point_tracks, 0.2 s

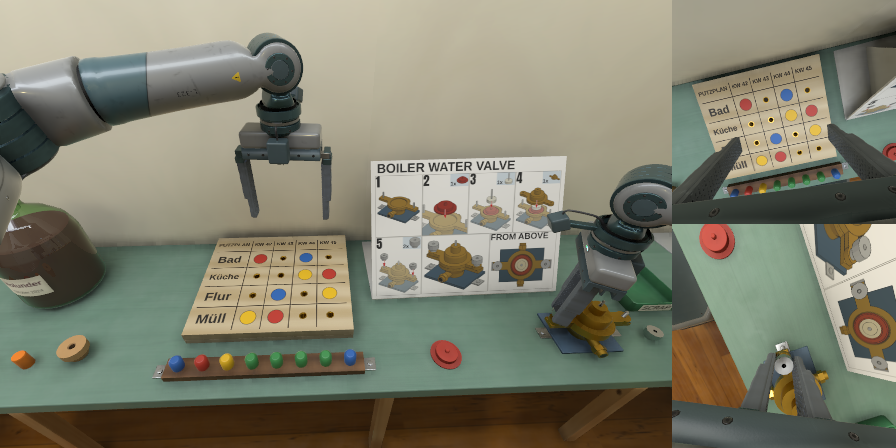R 423 163 580, 0 78 63, 45 -56 70, 26. L -89 -27 603, 0 78 62, 100 3 -3, 128. Base. Camera 564, 0 -78 -62
0: (594.3, 265.8, 0.505)
1: (561.5, 319.7, 0.564)
2: (560.1, 301.2, 0.596)
10: (282.8, 152.4, 0.529)
11: (327.1, 210.4, 0.601)
12: (251.6, 208.4, 0.606)
base: (0.000, 0.000, 0.000)

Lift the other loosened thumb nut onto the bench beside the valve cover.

0: (594.4, 266.0, 0.505)
1: (568.1, 318.5, 0.566)
2: (554.4, 302.5, 0.594)
10: (282.8, 152.4, 0.528)
11: (327.2, 210.3, 0.601)
12: (251.7, 208.4, 0.606)
